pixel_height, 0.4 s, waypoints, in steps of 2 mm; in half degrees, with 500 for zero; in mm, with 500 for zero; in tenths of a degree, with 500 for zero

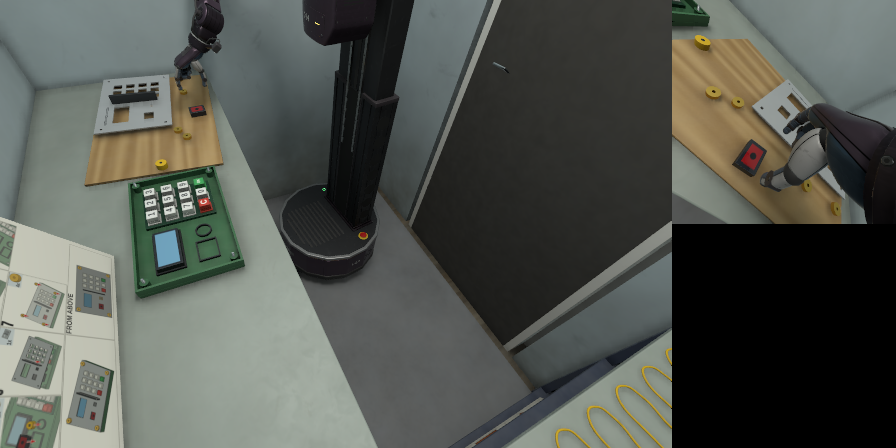R -426 545 1009, -1 100 -1, -90 -1 -44, 41, tips 13 2 104, 13 76 105, 6 37 62, -9 34 55, -18 33 50. Base. Camera 1501, 5 77 64, 100 -7 0

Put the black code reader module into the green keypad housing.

R190085477501500500501t500500500i500500500m500500500r500500500l500500500 B501501501
